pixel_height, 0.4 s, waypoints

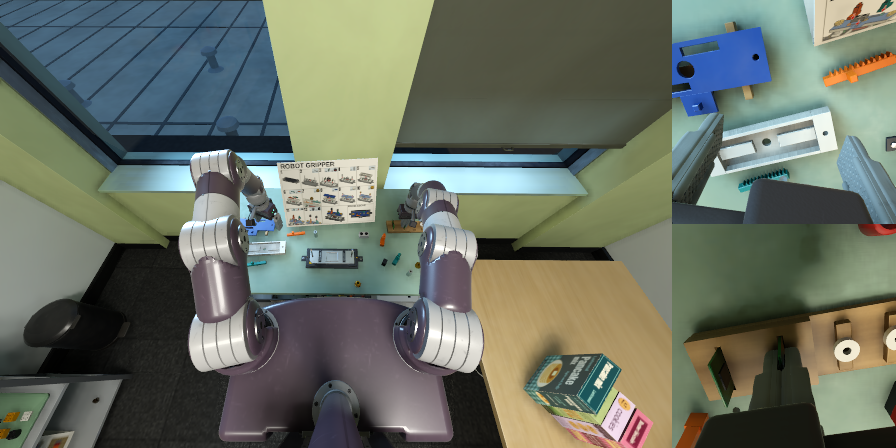R 315 875 552, 0 100 0, 100 0 3, 4. L -279 788 503, 0 100 0, 92 0 -39, 94. Base. Head 0 58. Camera 911, 0 85 53, 100 0 0

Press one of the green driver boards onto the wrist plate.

R401220078499501500496 L268221123500500500501 B500500500
